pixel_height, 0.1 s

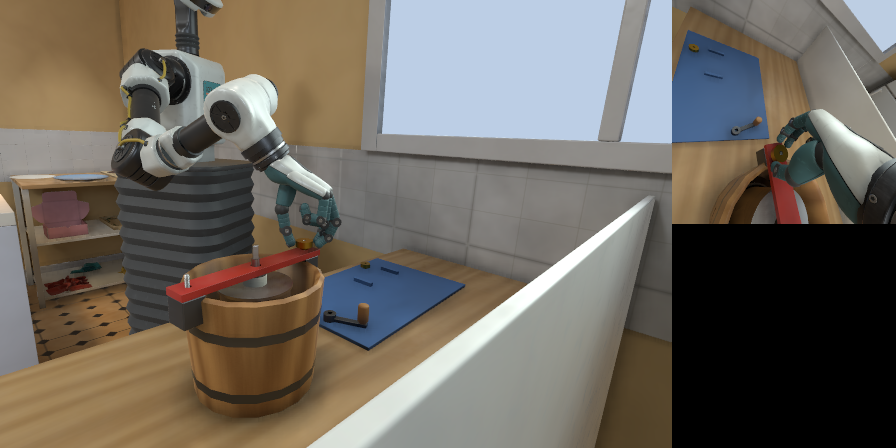R -44 165 584, 0 100 0, 97 0 25, 30, tips 15 24 124, 24 70 126, 6 69 125, -10 40 65, -22 39 59. Base. Camera 366, 1 23 97, 100 -4 0

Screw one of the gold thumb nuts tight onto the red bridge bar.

R304239199500471500499t500500500i500500500m500500500r500500501l500500500 B500500500
